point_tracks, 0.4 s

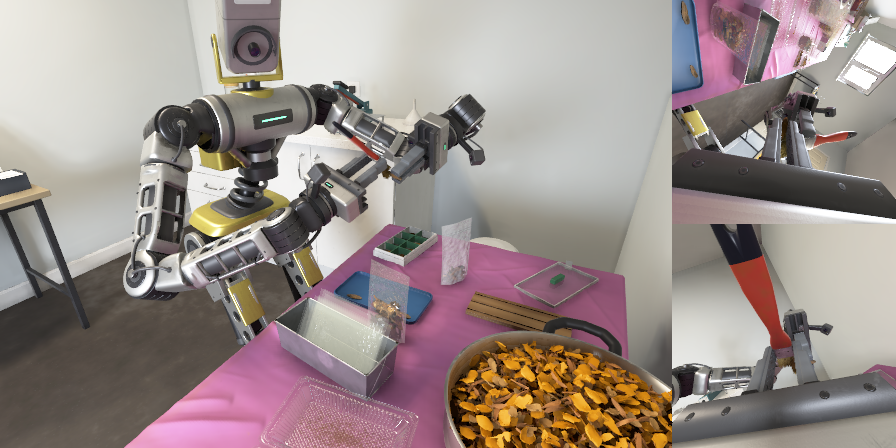R 69 -113 706, 72 -59 35, 68 50 -54, 25. L 120 -96 734, -71 63 -30, -19 -59 -79, 9. Base. Camera 520, -4 -91 -42
0: (324.5, 198.5, 0.663)
1: (363.8, 156.2, 0.718)
2: (381.6, 166.3, 0.694)
10: (438.0, 136.7, 0.770)
11: (397.7, 167.1, 0.722)
12: (398.6, 177.6, 0.745)
base: (0.000, 0.000, 0.000)

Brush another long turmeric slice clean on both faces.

0: (324.7, 199.2, 0.665)
1: (365.8, 157.9, 0.717)
2: (379.7, 165.8, 0.698)
10: (438.0, 136.7, 0.770)
11: (397.7, 167.2, 0.723)
12: (398.6, 177.6, 0.745)
